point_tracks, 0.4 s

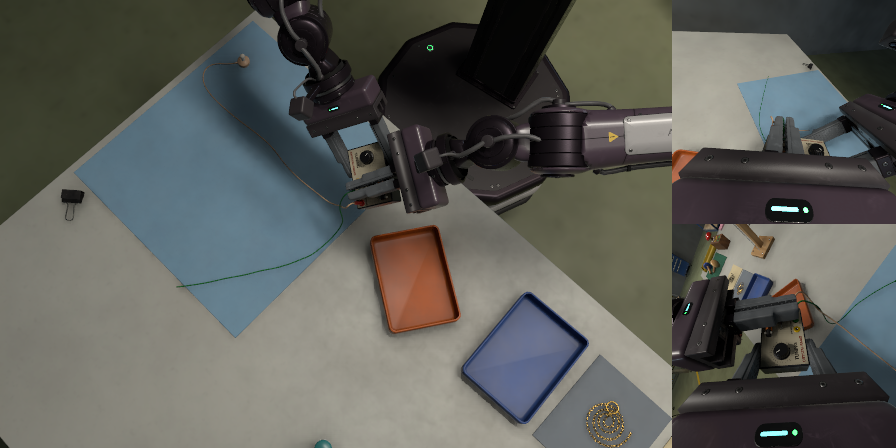R 51 -90 980, 44 77 45, -84 18 51, 60. L 30 -49 948, -84 26 47, -23 -97 11, 4. Camera 1060, 1 -30 -95
0: (333.9, 91.1, 0.925)
1: (394.0, 155.3, 0.960)
2: (347.0, 167.8, 1.000)
10: (433.1, 163.5, 0.891)
11: (354.1, 180.8, 0.949)
12: (358.0, 196.7, 0.947)

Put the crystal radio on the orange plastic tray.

0: (334.0, 91.8, 0.925)
1: (391.2, 156.6, 0.962)
2: (350.1, 167.6, 0.997)
10: (433.5, 162.6, 0.891)
11: (353.2, 174.7, 0.949)
12: (359.5, 200.8, 0.945)
